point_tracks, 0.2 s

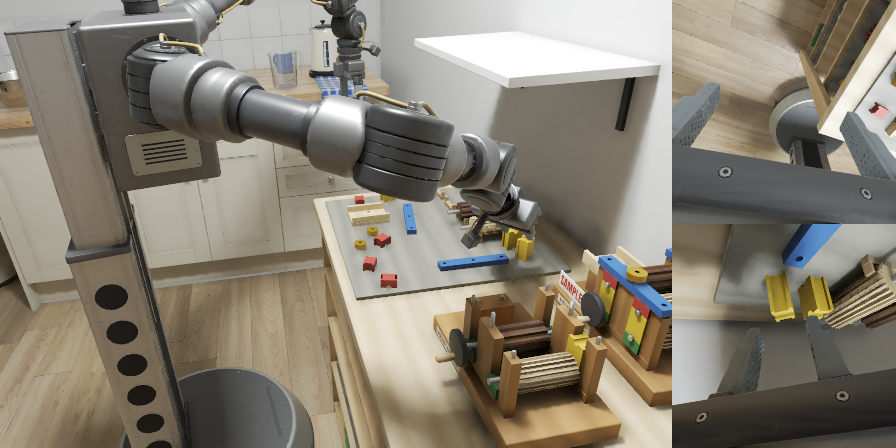R 358 12 989, 52 38 77, -72 -29 63, 40. L 44 -348 1437, 5 89 46, 31 43 -85, 110. Base. Camera 575, -5 -89 -46
0: (500.8, 204.1, 0.896)
1: (531.5, 233.4, 0.970)
2: (502.7, 224.5, 1.007)
10: (349.0, 57.7, 1.382)
11: (358.3, 106.5, 1.382)
12: (343.1, 96.5, 1.493)
base: (0.000, 0.000, 0.000)

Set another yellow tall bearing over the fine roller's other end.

0: (499.8, 212.2, 0.905)
1: (531.1, 240.5, 0.978)
2: (502.7, 231.4, 1.016)
10: (348.8, 57.7, 1.382)
11: (358.1, 106.4, 1.382)
12: (343.0, 96.5, 1.492)
